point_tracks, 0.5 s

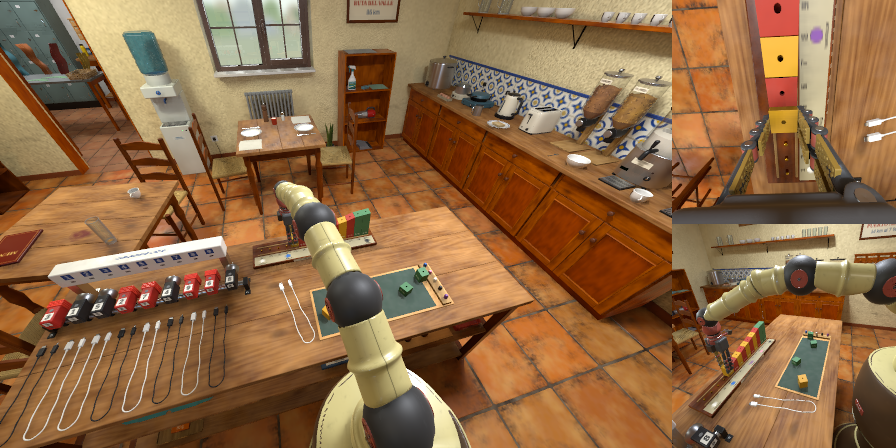R -214 63 1180, 0 72 69, 25 67 -70, 39. Base. Camera 947, 0 -73 -69
0: (287.9, 217.8, 1.097)
1: (290.4, 231.7, 1.200)
2: (291.9, 240.2, 1.159)
base: (0.000, 0.000, 0.000)

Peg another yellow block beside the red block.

0: (288.3, 219.8, 1.105)
1: (290.9, 234.1, 1.205)
2: (292.1, 241.3, 1.170)
